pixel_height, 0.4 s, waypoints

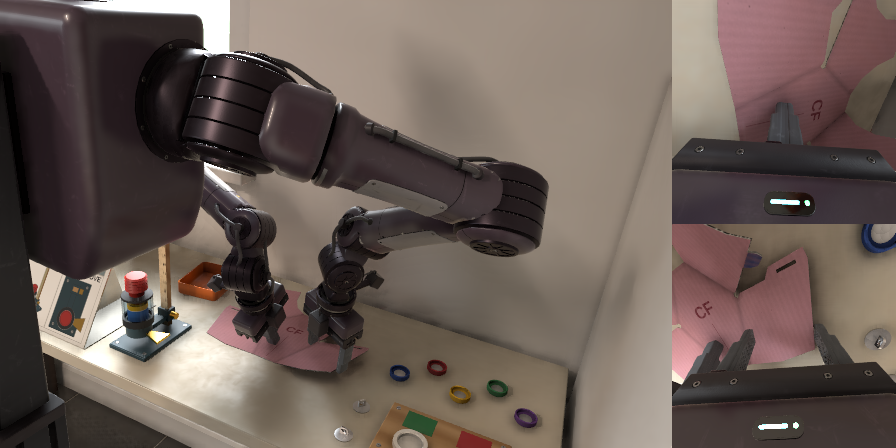R 36 599 832, -3 97 22, 67 19 -72, 74. L -74 626 904, 22 89 39, 45 -45 78, 0. Base. Camera 641, 3 38 93, 100 -9 0

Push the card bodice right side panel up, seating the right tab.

R324332072502502513499 L271340006499500500501 B500500500
